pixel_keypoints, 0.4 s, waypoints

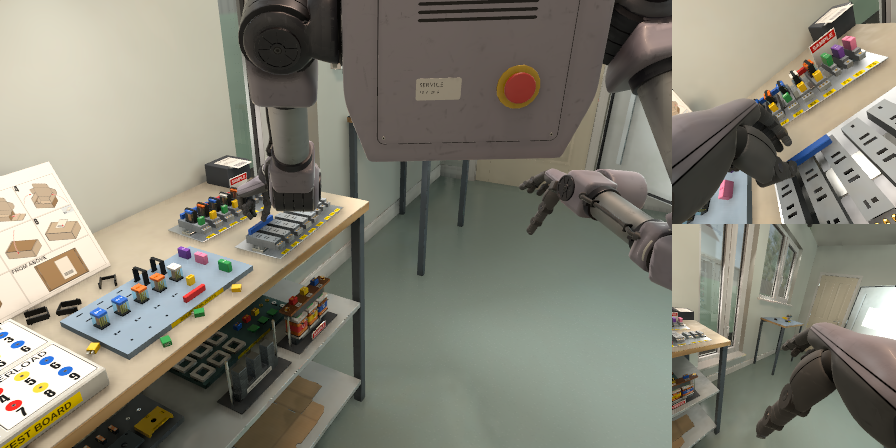R 409 -35 1057, -35 54 77, 17 -77 62, 96, tips 15 -12 123, 26 105 124, 5 106 125, -16 106 122, -40 102 103. L -215 -25 1385, -2 88 47, 87 25 -43, 22, tips 15 -28 124, 22 -65 125, 5 -65 125, -11 -41 65, -27 -38 59. Base. Camera 655, -3 -90 -44

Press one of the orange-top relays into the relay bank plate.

R732423499i500500500r500500500 L369437398383507399368501404t500501500i500500500m500500500r500500501l500500500 B500500500
